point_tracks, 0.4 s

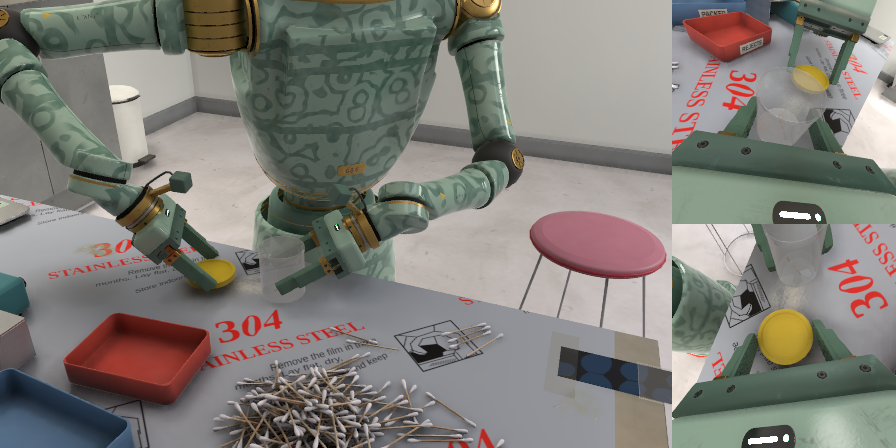R -199 67 914, 63 64 44, 15 46 -87, 76. L -83 73 893, -88 47 2, -22 -45 87, 67. Camera 1134, 0 -89 -46
0: (147.8, 216.0, 0.861)
1: (208.3, 250.3, 0.957)
2: (205.6, 283.0, 0.872)
10: (350.6, 234.4, 0.891)
11: (277.0, 256.8, 0.931)
12: (284.7, 286.7, 0.856)

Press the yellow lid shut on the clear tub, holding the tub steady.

0: (156.8, 178.2, 0.811)
1: (216.8, 216.8, 0.910)
2: (221.6, 245.4, 0.832)
10: (350.6, 234.4, 0.891)
11: (277.1, 257.3, 0.930)
12: (284.6, 286.2, 0.857)
